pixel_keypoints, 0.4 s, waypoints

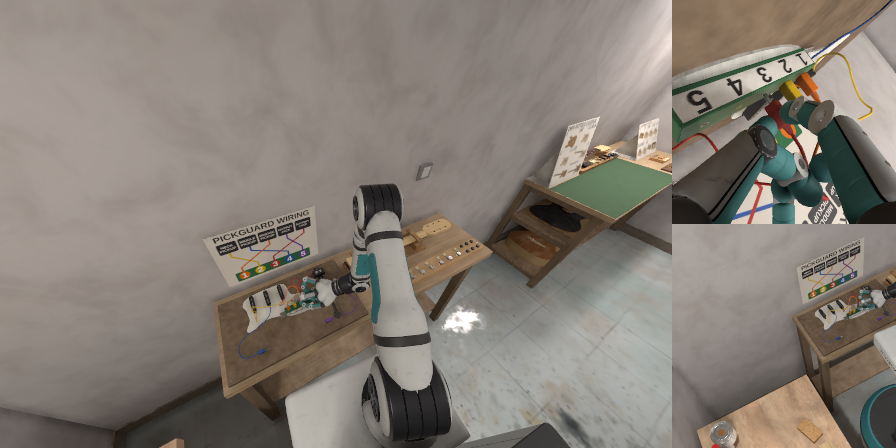R -134 306 903, -87 39 30, -49 -71 -50, 38, tips 0 28 100, 8 -3 147, 16 21 108, -16 22 108, -13 -3 148. Base. Camera 1742, 0 -75 -67

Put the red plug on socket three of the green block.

R492599504469617500463607507t500500500i492499496m500500500r500500500l516500491 B500500500
